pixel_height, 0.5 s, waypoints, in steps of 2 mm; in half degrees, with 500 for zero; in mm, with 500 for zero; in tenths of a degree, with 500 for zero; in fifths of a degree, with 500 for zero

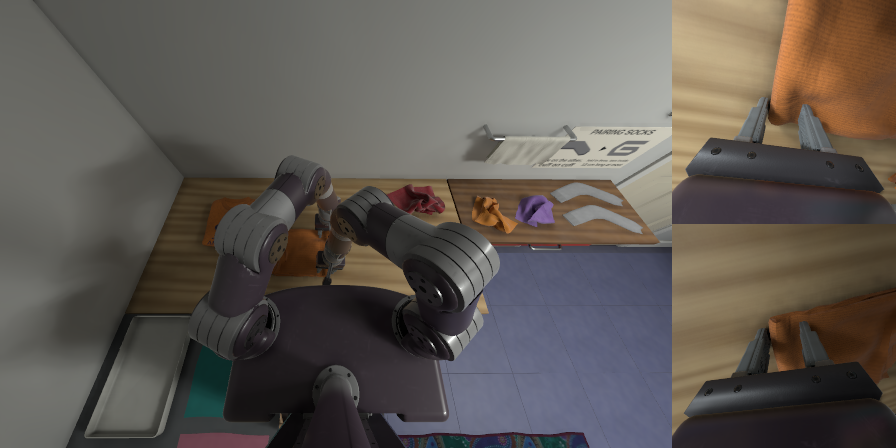R -32 833 277, -20 98 0, -98 -20 0, 44. L -30 831 427, -6 100 -1, -100 -6 -1, 44. Base. Head 0 60. Camera 1651, 1 87 50, 100 -1 0

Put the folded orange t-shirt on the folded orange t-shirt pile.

R323268408501500500476 L324233409500500500476 B500500500
